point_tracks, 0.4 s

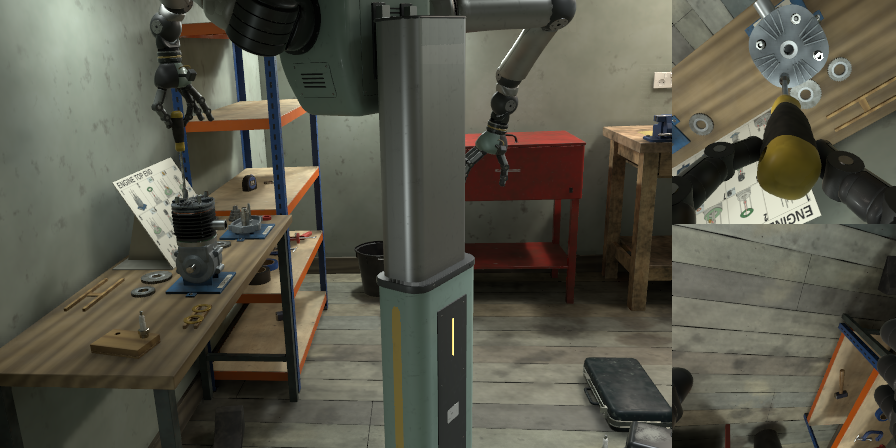R 439 -137 1870, -18 90 39, -97 -11 -21, 117, tips 0 -68 145, 23 67 147, 0 67 147, -23 67 147. L -412 -266 1612, 5 96 27, -72 22 -66, 24, tips 0 23 144, 23 -87 140, 0 -19 146, -23 -86 141. Base. Camera 596, -5 -96 -27
0: (492.2, 139.4, 1.823)
1: (501.8, 180.3, 1.885)
2: (459.7, 174.7, 1.856)
3: (0.000, -0.068, 0.145)
4: (0.023, 0.067, 0.147)
5: (0.000, 0.067, 0.147)
6: (-0.023, 0.067, 0.147)
10: (170.4, 72.6, 1.579)
11: (168.4, 121.2, 1.598)
12: (183.5, 119.2, 1.627)
13: (0.000, 0.023, 0.144)
14: (0.023, -0.087, 0.140)
15: (0.000, -0.019, 0.146)
16: (-0.023, -0.086, 0.141)
base: (0.000, 0.000, 0.000)

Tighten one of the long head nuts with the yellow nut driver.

0: (492.2, 139.4, 1.823)
1: (501.8, 180.3, 1.885)
2: (459.6, 174.7, 1.855)
3: (0.000, -0.069, 0.145)
4: (0.023, 0.066, 0.147)
6: (-0.023, 0.066, 0.147)
10: (170.2, 72.6, 1.580)
11: (170.3, 120.3, 1.614)
12: (181.2, 119.9, 1.611)
13: (0.000, 0.004, 0.137)
14: (0.023, -0.078, 0.145)
15: (0.000, 0.009, 0.133)
16: (-0.023, -0.079, 0.144)
